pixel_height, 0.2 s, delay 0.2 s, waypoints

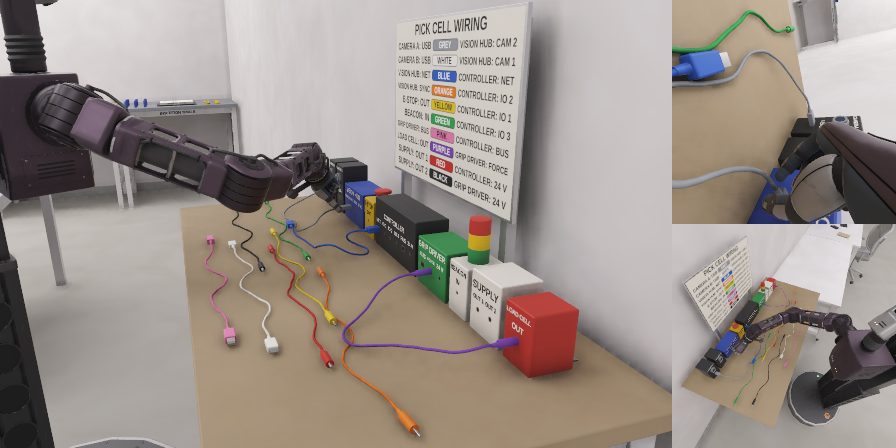R -9 373 1331, 56 81 17, -28 0 96, 7, tips 13 25 105, 13 53 106, 5 37 63, -8 34 56, -18 33 50. Base. Camera 417, -1 30 95, 100 2 0

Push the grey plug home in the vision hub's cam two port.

R335206044500500500493t501514496i502487496m500500499r500500499l500500499 B500500500
